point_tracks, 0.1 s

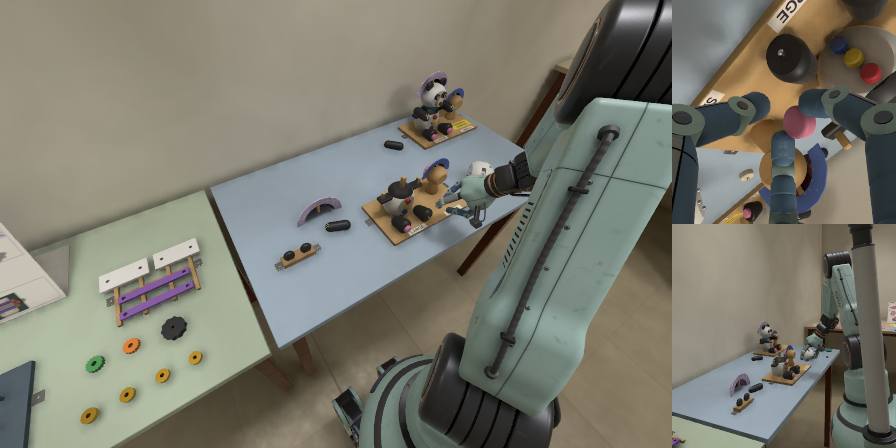R 319 -58 768, -36 21 91, -62 -78 -7, 25, tips 0 -19 146, 19 9 146, -18 10 146. Base. Head -31 52. Camera 675, 0 -62 -79
0: (480.9, 189.6, 0.659)
1: (449.7, 209.0, 0.770)
2: (440.6, 196.8, 0.767)
3: (0.000, -0.019, 0.146)
4: (0.019, 0.009, 0.146)
5: (-0.018, 0.010, 0.146)
base: (0.000, 0.000, 0.000)
head: (-0.540, 0.908)

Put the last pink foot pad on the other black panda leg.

0: (474.9, 212.3, 0.671)
1: (445.0, 224.7, 0.785)
2: (438.5, 211.8, 0.783)
3: (0.000, -0.020, 0.146)
4: (0.017, 0.009, 0.145)
5: (-0.017, 0.010, 0.146)
head: (-0.539, 0.908)
